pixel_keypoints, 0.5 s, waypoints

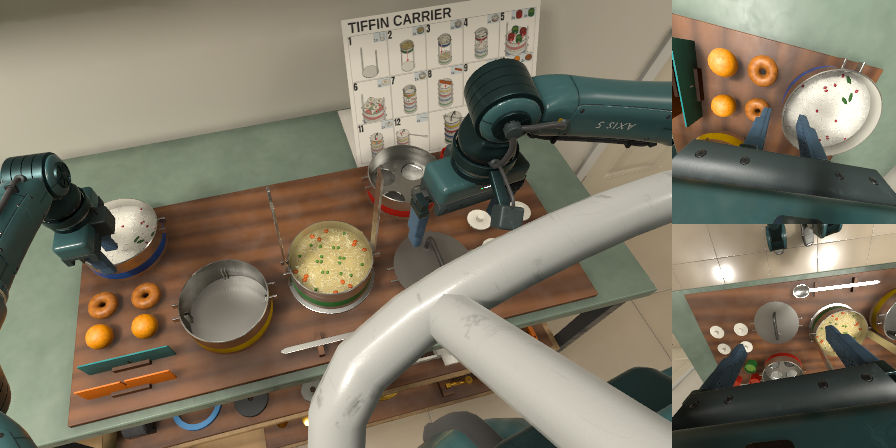R 162 -1 592, 2 55 83, -94 30 -18, 110. L -387 55 746, 2 55 83, -23 -81 54, 36. Base. Camera 748, -2 -55 -83

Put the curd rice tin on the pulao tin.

R640409500 L249507542283545533281579540 B500500500
